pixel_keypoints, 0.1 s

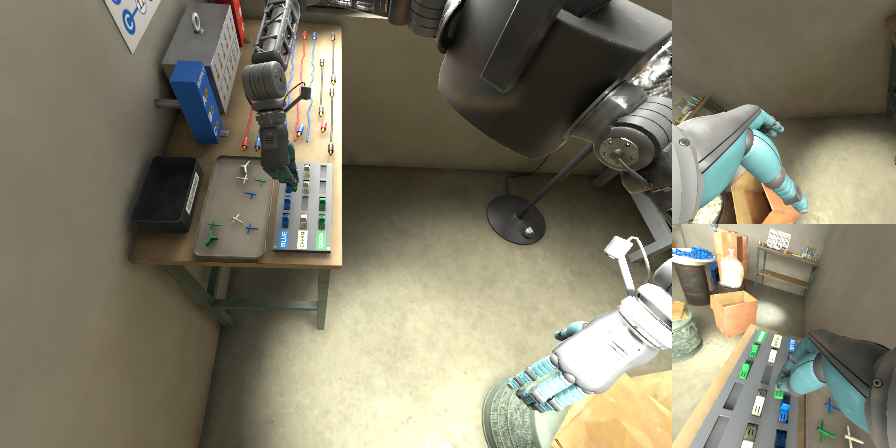R -101 -109 785, 26 51 82, -15 86 -48, 0, tips 16 42 125, 17 55 126, 6 45 63, -10 43 56. L 312 207 493, -6 50 87, 78 -52 35, 96, tips 15 12 123, 21 -106 124, 4 -106 125, -13 -107 122. Camera 700, 5 -50 -87

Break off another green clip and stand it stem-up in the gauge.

R457373513478419512475432508t503511496i502490496m500500500r500500500 L762681500
